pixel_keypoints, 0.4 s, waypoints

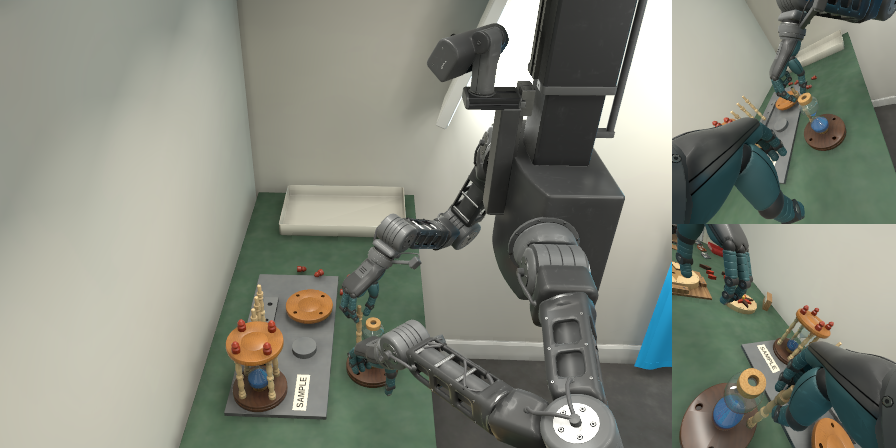R 60 220 1525, -1 85 53, -87 26 -43, 18, tips 15 30 124, 24 63 126, 5 63 125, -10 42 60. L 87 326 1321, 1 82 57, 53 48 -70, 66, tips 15 -7 124, 21 -87 126, 4 -88 125, -12 -88 122. Base. Camera 1184, -1 -83 -56

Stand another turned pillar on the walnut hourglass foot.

R524560490530614491514623489t500498500i500502500m501503500r500499505 L541666500553747498527706502t500501500i501500500m500500500r500500500
